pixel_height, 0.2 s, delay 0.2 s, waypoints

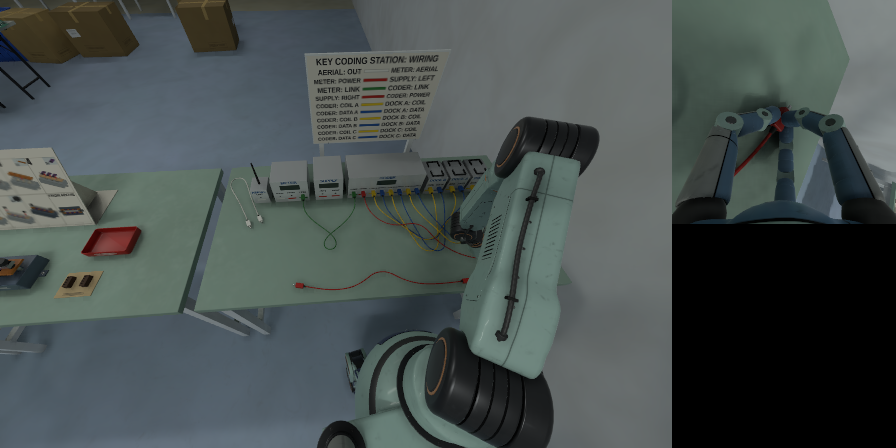R 579 750 353, 73 67 -10, 20 -36 -91, 7, tips 0 -13 145, 4 3 141, -12 10 146. Base. Head -11 56. Camera 767, 0 83 55, 100 0 0

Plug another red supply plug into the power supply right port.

R491253034499500500493t500514493i493496496m517482487 B500500500
